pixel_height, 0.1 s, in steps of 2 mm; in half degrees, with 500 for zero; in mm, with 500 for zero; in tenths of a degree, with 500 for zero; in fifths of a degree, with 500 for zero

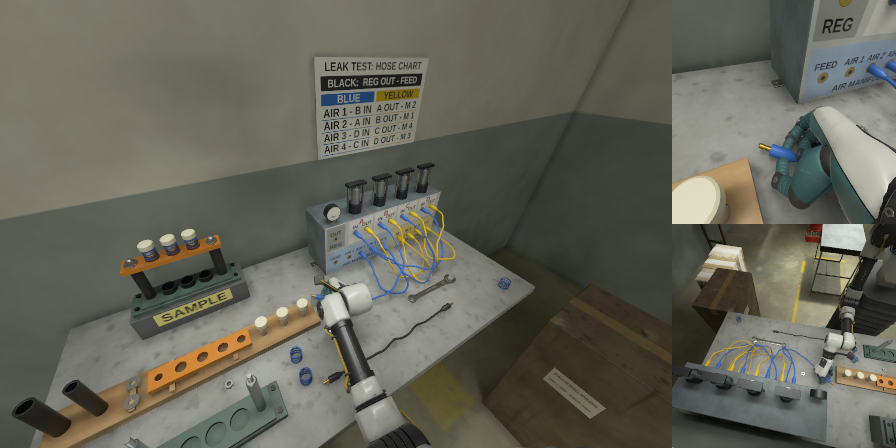R -47 663 528, -54 84 9, 17 0 99, 1, tips 18 34 106, 18 58 108, 7 44 66, -10 40 59, -21 40 53. Base. Head -22 33. Camera 1500, 0 56 83, 100 -1 0

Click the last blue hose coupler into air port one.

R320297422500500500499t504524483i506476482m500500497r500501498l500501498 B500500500
